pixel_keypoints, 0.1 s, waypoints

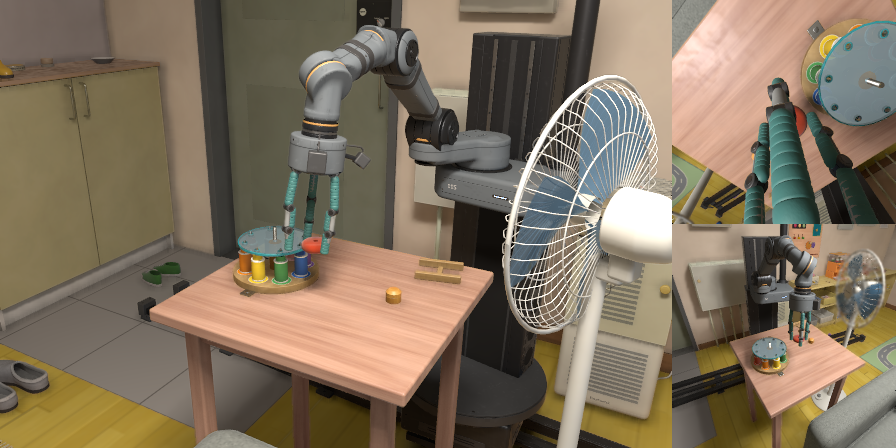R -53 32 1108, -12 95 28, -87 -24 42, 60. Base. Camera 550, 0 -93 -36

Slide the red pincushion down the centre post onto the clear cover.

R459413531470512532437498529 B500500500
